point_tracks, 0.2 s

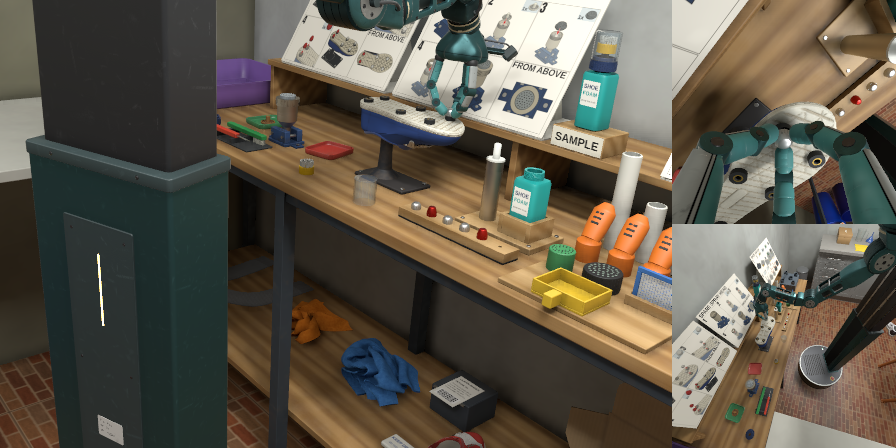R 225 -224 1436, -14 95 28, -57 15 -81, 13, tips 0 -15 152, 13 8 152, -13 7 152. Base. Camera 504, 6 -92 -38
0: (462.0, 45.4, 1.403)
1: (454.4, 107.8, 1.450)
2: (446.9, 108.3, 1.423)
3: (0.000, -0.015, 0.152)
4: (0.013, 0.008, 0.152)
5: (-0.013, 0.007, 0.152)
base: (0.000, 0.000, 0.000)

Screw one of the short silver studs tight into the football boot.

0: (461.9, 45.0, 1.403)
1: (454.4, 107.4, 1.450)
2: (447.1, 108.0, 1.422)
3: (0.000, -0.016, 0.152)
4: (0.014, 0.007, 0.152)
5: (-0.014, 0.008, 0.152)
